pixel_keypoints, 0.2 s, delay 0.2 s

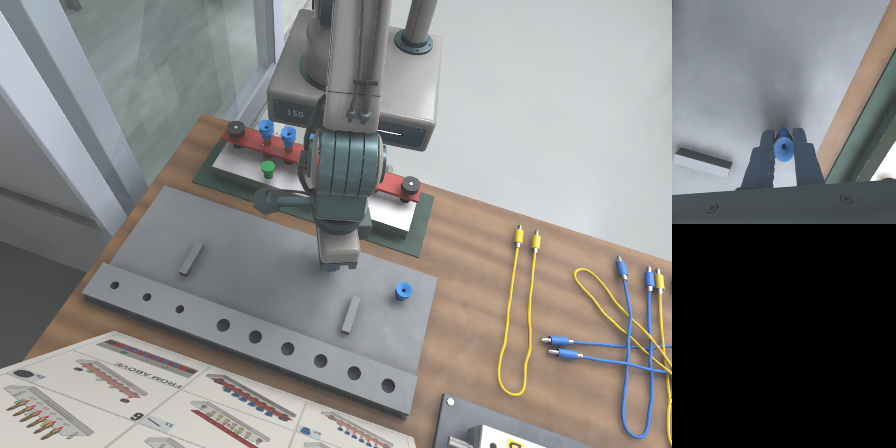R -10 50 632, -9 52 85, -11 -85 51, 16. Camera 588, 9 -52 -85

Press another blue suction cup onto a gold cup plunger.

R511408449503500460500476455
